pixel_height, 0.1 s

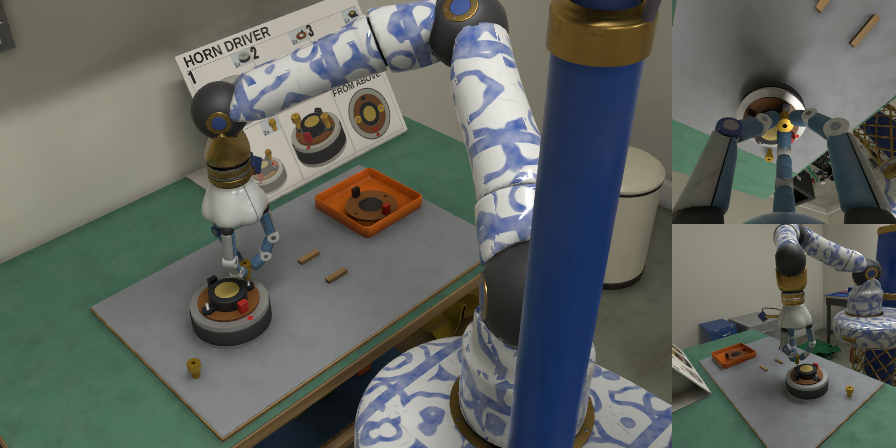R -174 733 922, 0 100 0, 73 0 -68, 13, tips 0 -14 146, 13 7 146, -12 7 146. Base. Camera 834, -3 59 81, 100 5 0

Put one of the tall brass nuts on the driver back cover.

R244266093500500500488t500509496i487492492m514494493 B500500500
